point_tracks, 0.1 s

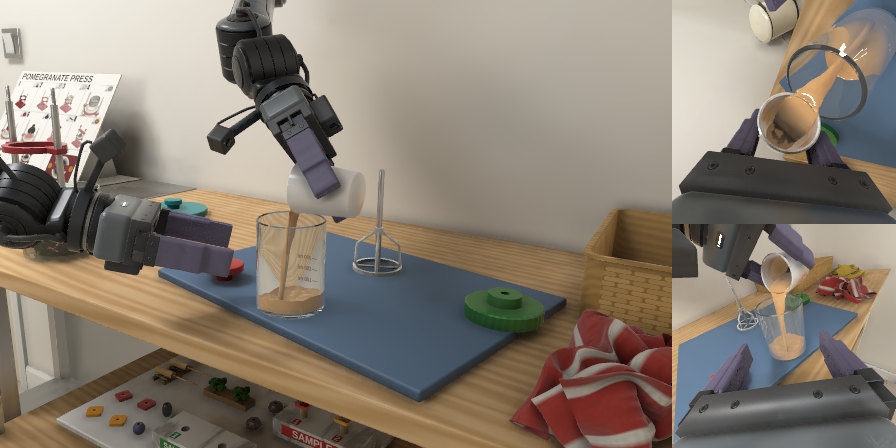R -129 25 636, 95 21 24, 18 25 -95, 94. L -3 -30 614, 40 79 -46, 29 36 89, 58. Base. Camera 275, 3 -97 -25
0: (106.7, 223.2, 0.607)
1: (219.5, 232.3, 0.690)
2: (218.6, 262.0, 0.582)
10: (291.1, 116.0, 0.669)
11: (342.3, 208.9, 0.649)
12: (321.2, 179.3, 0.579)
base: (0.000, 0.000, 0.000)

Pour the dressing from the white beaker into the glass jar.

0: (106.6, 223.3, 0.607)
1: (219.4, 232.3, 0.690)
2: (218.5, 262.0, 0.582)
10: (287.3, 119.7, 0.675)
11: (340.2, 203.8, 0.637)
12: (312.8, 176.7, 0.582)
